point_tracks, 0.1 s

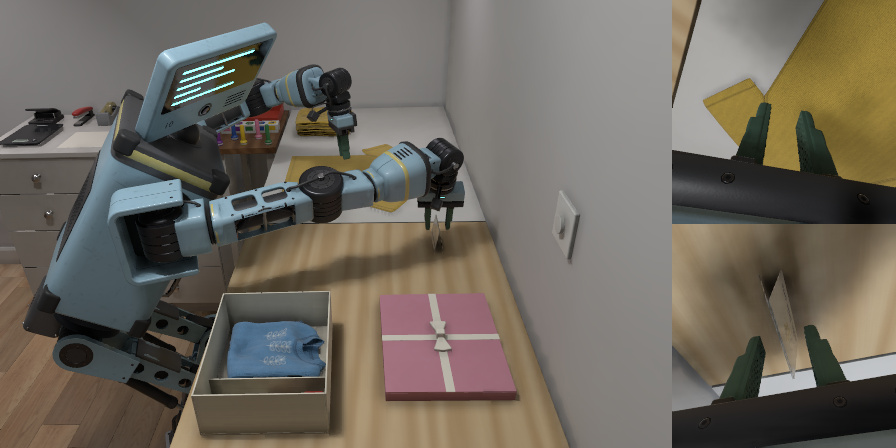R 261 0 1440, 5 75 66, -100 1 7, 39. L 25 -208 1648, 13 90 43, -27 -38 89, 26. Base. Camera 1581, -4 -87 -50
0: (440.0, 185.9, 1.360)
1: (448.4, 222.8, 1.438)
2: (425.0, 223.0, 1.442)
10: (338.4, 112.4, 1.597)
11: (341.5, 150.2, 1.669)
12: (345.9, 154.4, 1.628)
base: (0.000, 0.000, 0.000)

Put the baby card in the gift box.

0: (439.8, 186.8, 1.362)
1: (448.3, 223.5, 1.440)
2: (425.0, 223.8, 1.444)
10: (338.4, 112.3, 1.597)
11: (341.5, 150.2, 1.669)
12: (345.9, 154.4, 1.628)
base: (0.000, 0.000, -0.001)
